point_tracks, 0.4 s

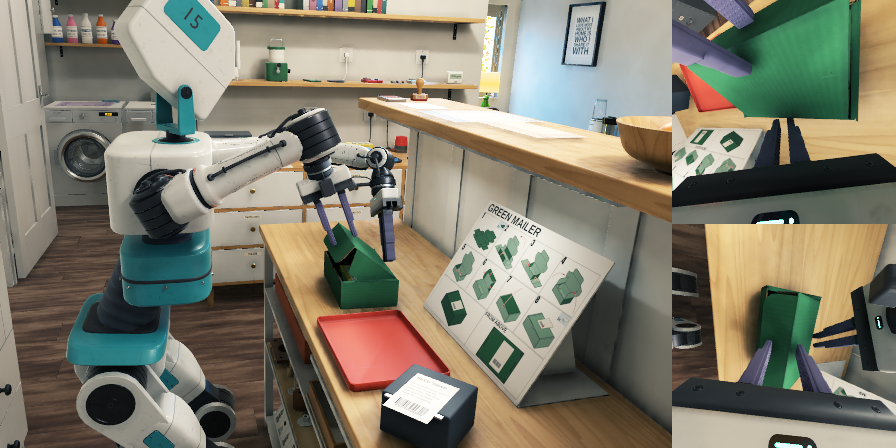R 18 29 1447, 32 88 34, 93 -37 8, 45. L 136 84 1490, 7 98 -19, -18 19 96, 13. Base. Camera 1400, 3 -96 -29
0: (326.5, 191.2, 1.406)
1: (330.0, 239.4, 1.444)
2: (354.1, 229.8, 1.450)
10: (384.1, 210.0, 1.512)
11: (386.3, 256.5, 1.506)
12: (389.8, 254.7, 1.474)
base: (0.000, 0.000, 0.000)

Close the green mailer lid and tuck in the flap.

0: (329.5, 204.4, 1.417)
1: (333.2, 251.7, 1.456)
2: (356.8, 242.2, 1.461)
10: (383.6, 212.5, 1.513)
11: (385.2, 259.0, 1.508)
12: (388.8, 257.2, 1.475)
